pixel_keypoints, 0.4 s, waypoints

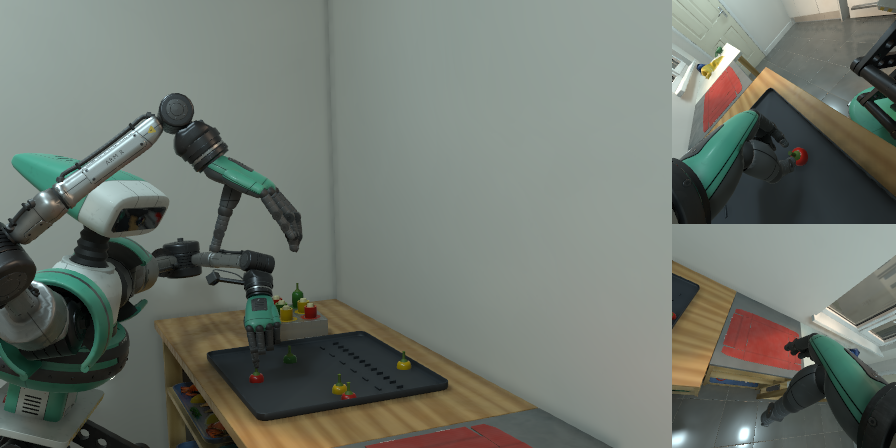R -122 29 1208, 3 99 13, 100 -3 3, 96, tips 15 -12 123, 21 106 124, 4 106 125, -13 107 122, -28 104 102. L -175 296 1766, 3 99 14, -13 -13 98, 8, tips 15 -30 124, 15 -63 125, 6 -43 74, -10 -40 66, -21 -39 60. Base. Camera 579, -3 -99 -13

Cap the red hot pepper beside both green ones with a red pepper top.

R415408500 L418629501421707499420711503t500495500i501506500m500500499l500500500 B500500500
